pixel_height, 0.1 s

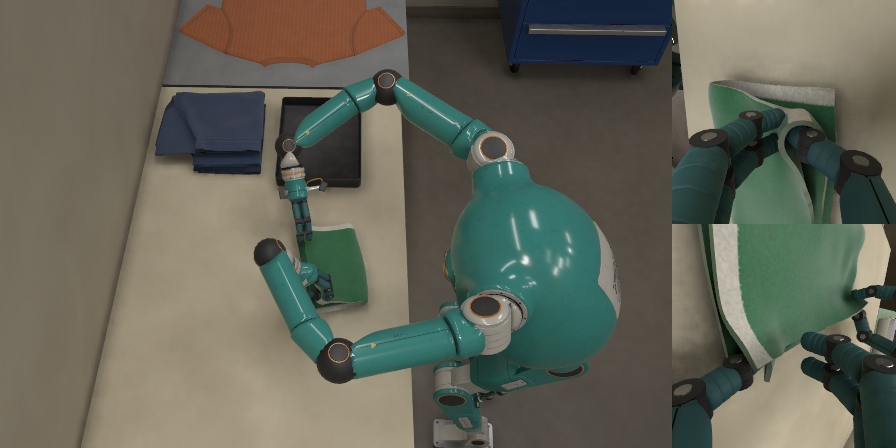R -84 1607 1117, 17 64 -75, 12 -76 -63, 27, tips 0 -22 145, 12 21 146, -12 21 147. L -32 1607 936, 50 86 6, -86 51 -11, 0, tips 0 9 147, 12 -7 147, -12 -7 148. Base. Camera 1651, 0 81 58, 100 0 0

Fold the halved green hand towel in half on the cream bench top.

R303233044500500500499t500500500i500500500m500500500 L322294043502500500500t500487494i500509496m500511495
